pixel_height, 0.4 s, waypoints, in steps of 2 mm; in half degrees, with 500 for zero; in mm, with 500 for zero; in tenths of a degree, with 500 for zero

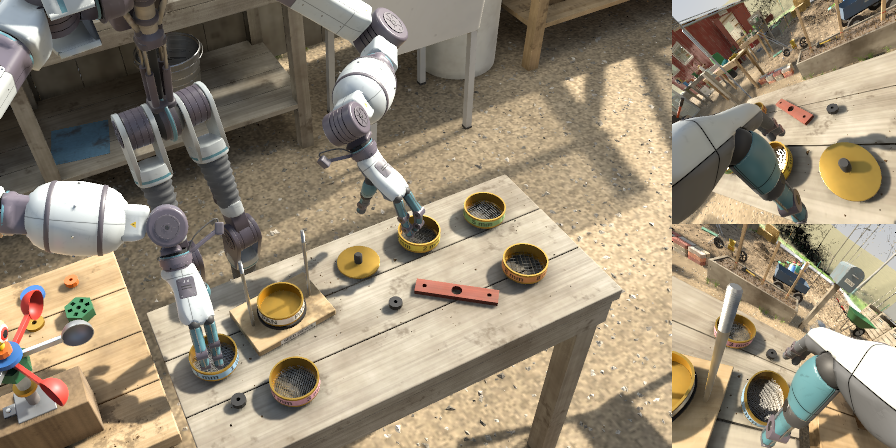R -329 1213 891, 0 100 -1, 28 -1 -96, 119, tips 22 -11 152, 34 128 154, 9 128 155. L 60 1211 1218, 0 100 0, -84 0 54, 119, tips 21 12 152, 33 -126 155, 9 -128 155. Base. Camera 2088, -4 71 70, 100 5 0

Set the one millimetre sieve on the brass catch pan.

R207337434501500500501t500501501i499499500m500500500 L416211436499492499499t500499500i500498500m501500500 B501500500
